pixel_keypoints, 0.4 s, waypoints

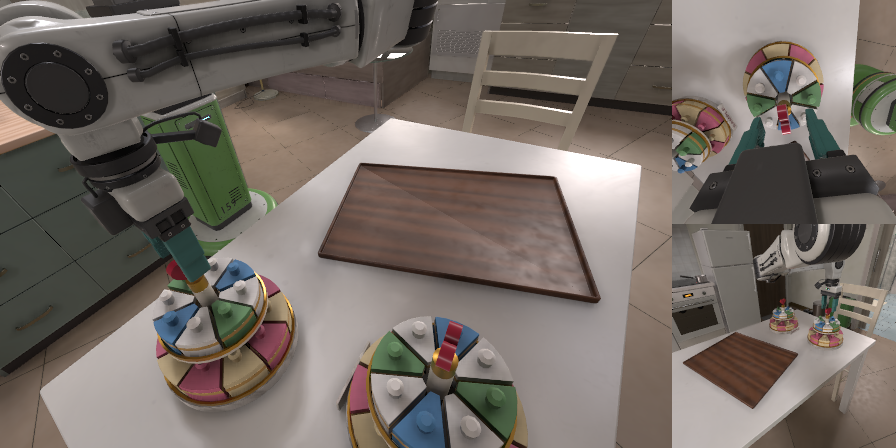R -194 40 388, 10 74 66, -78 -36 51, 60. Base. Camera 484, -10 -74 -66

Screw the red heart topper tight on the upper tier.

R273289422350464435316433442 B500500500
